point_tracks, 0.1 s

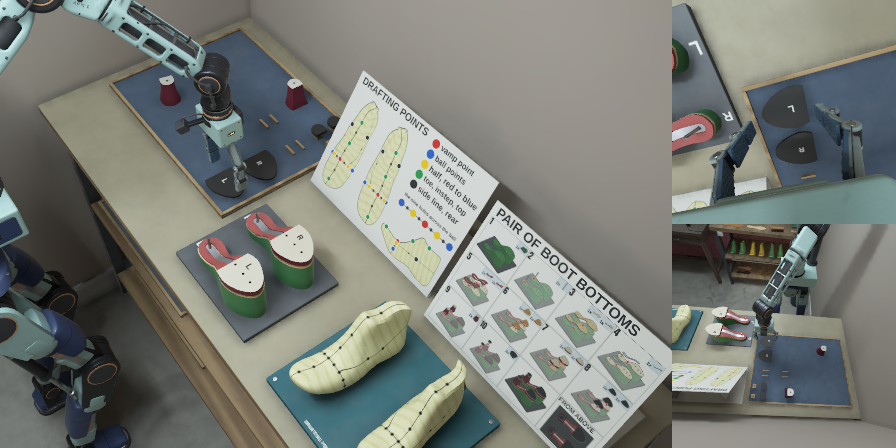R -251 -124 1725, 0 63 77, -61 -62 50, 101. Base. Camera 1323, 1 -64 -77
0: (220.3, 131.3, 1.632)
1: (240.4, 184.7, 1.694)
2: (212.5, 154.1, 1.755)
base: (0.000, 0.000, 0.000)

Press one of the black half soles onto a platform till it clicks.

0: (220.4, 132.5, 1.635)
1: (240.5, 185.7, 1.698)
2: (212.9, 154.7, 1.759)
